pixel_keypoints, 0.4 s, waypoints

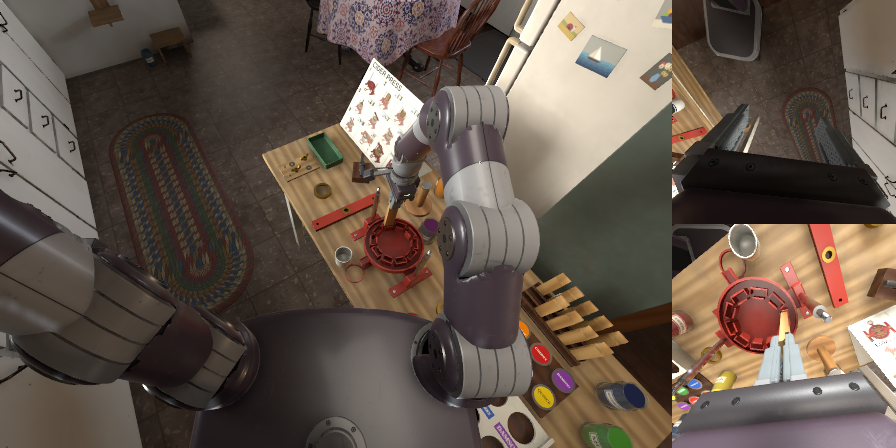R 171 -61 880, 0 49 87, -20 -85 48, 7. L -438 121 606, 0 50 86, -100 0 0, 94. Base. Camera 956, 0 -50 -87

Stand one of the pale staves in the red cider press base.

R564432509558474510556466505 L238552500255588500311588500 B500500500
